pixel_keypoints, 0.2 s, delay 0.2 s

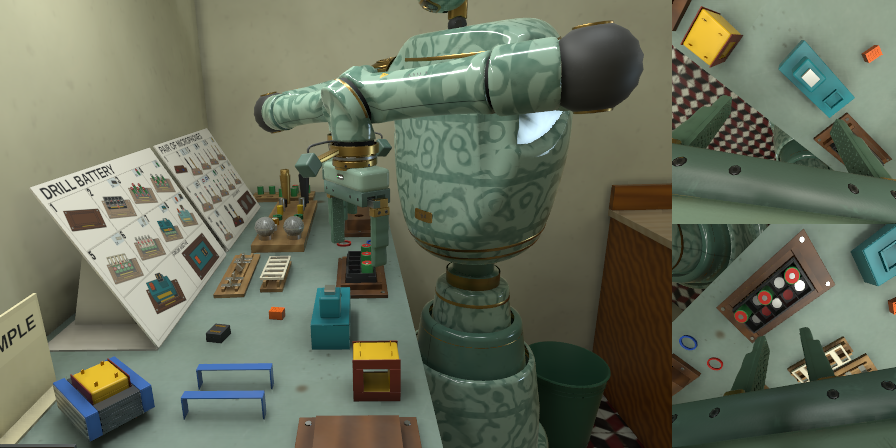R 22 -26 957, 3 95 31, -44 29 -85, 35. L 31 32 720, 4 96 29, -47 -24 85, 110. Base. Camera 1198, -3 -96 -29

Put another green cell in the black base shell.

R490384541500465536481474547 L518411500 B500500500
